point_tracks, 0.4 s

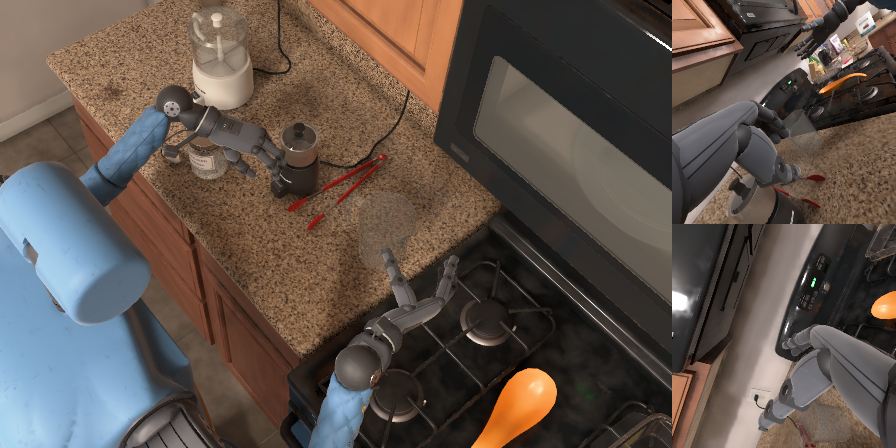R 142 62 1339, 2 -90 44, 94 16 29, 96, tips 17 -13 122, 29 106 123, 6 107 125, -18 107 121. L -147 -106 1601, 40 60 69, -88 4 48, 46, tips 17 -16 123, 26 -78 125, 6 -78 124, -13 -40 67. Camera 1484, 4 -55 -83
0: (420.8, 327.1, 1.285)
1: (387.0, 254.4, 1.322)
2: (449.5, 264.6, 1.355)
3: (0.017, -0.013, 0.122)
4: (0.029, 0.106, 0.123)
5: (0.006, 0.107, 0.125)
6: (-0.018, 0.107, 0.121)
10: (233.4, 129.9, 1.519)
11: (249.0, 171.7, 1.617)
12: (276.1, 169.4, 1.585)
13: (0.017, -0.016, 0.123)
14: (0.026, -0.078, 0.125)
15: (0.006, -0.078, 0.124)
16: (-0.013, -0.040, 0.067)

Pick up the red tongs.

0: (422.0, 326.6, 1.294)
1: (385.3, 255.4, 1.326)
2: (446.1, 263.3, 1.367)
10: (257.1, 154.6, 1.532)
11: (268.4, 182.5, 1.646)
12: (294.5, 189.0, 1.615)
